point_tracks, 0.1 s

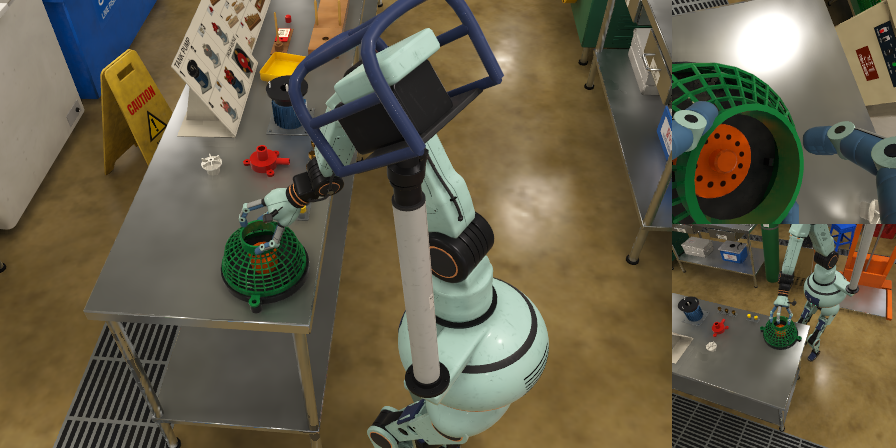R -205 11 1660, -72 48 50, -33 -87 36, 76, tips 0 -59 146, 21 12 142, -46 31 146. Base. Camera 2169, -5 -69 -72
0: (284.8, 203.3, 1.601)
1: (257.1, 244.9, 1.643)
2: (245.8, 210.6, 1.678)
3: (0.000, -0.059, 0.146)
4: (0.021, 0.012, 0.142)
5: (-0.046, 0.031, 0.146)
base: (0.000, 0.000, 0.000)

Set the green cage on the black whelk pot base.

0: (284.8, 203.3, 1.601)
1: (257.5, 245.8, 1.642)
2: (245.5, 209.8, 1.679)
3: (0.000, -0.062, 0.146)
4: (0.024, 0.014, 0.142)
5: (-0.049, 0.033, 0.146)
